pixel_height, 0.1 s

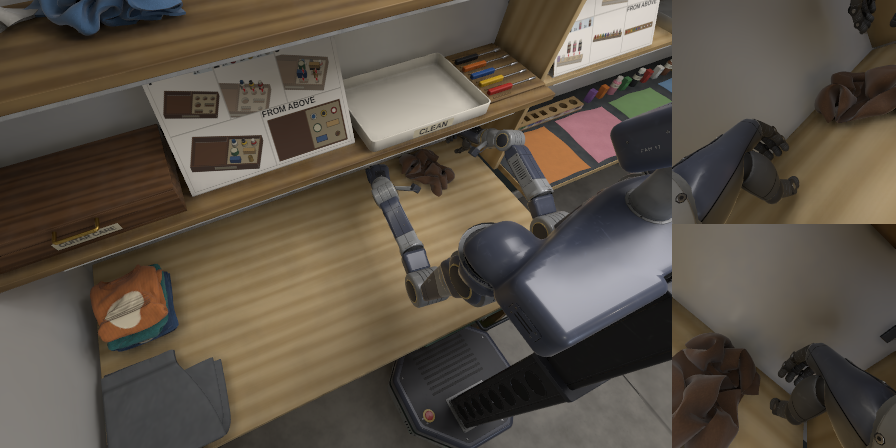R 420 953 970, -18 94 29, -51 -34 79, 32, tips 14 23 125, 21 70 125, 4 70 125, -13 71 122, -27 73 109. L 147 1008 839, 1 94 34, 5 33 -94, 40, tips 15 -20 124, 21 -75 125, 4 -74 125, -13 -75 122, -28 -77 109. Base. Camera 1063, -1 84 55, 100 1 0

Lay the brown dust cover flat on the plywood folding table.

R452144111500500500501t500500500i500500500m500500500r500500500l500501500 L386177063499518501500t500500500l499501500 B500500500
